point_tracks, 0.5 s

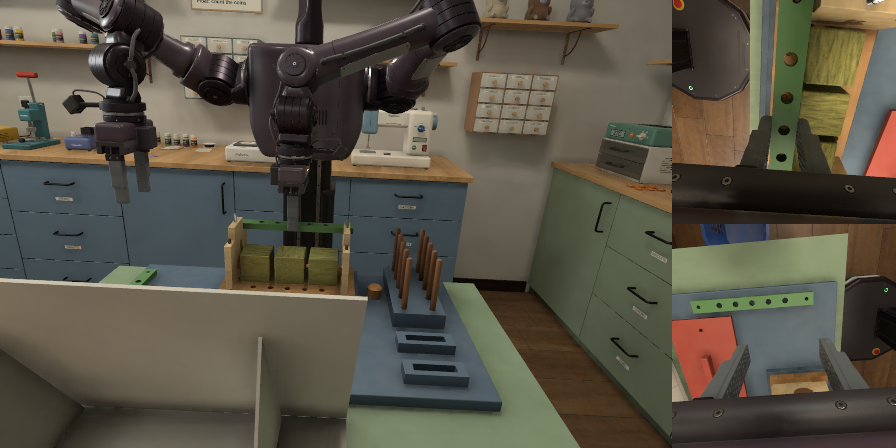R -361 -60 712, -5 94 33, 1 -33 94, 68. L -84 -4 796, -5 94 33, -2 33 -94, 23. Base. Camera 409, 5 -94 -33
0: (124.1, 120.4, 0.673)
1: (119.9, 196.1, 0.670)
2: (144.1, 183.7, 0.754)
10: (294.0, 161.4, 0.756)
11: (291.6, 224.9, 0.775)
12: (294.2, 217.8, 0.816)
base: (0.000, 0.000, 0.000)

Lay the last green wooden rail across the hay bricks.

0: (120.8, 138.7, 0.670)
1: (126.3, 212.5, 0.681)
2: (132.3, 202.0, 0.739)
10: (293.8, 162.1, 0.756)
11: (290.9, 226.6, 0.769)
12: (294.6, 217.3, 0.822)
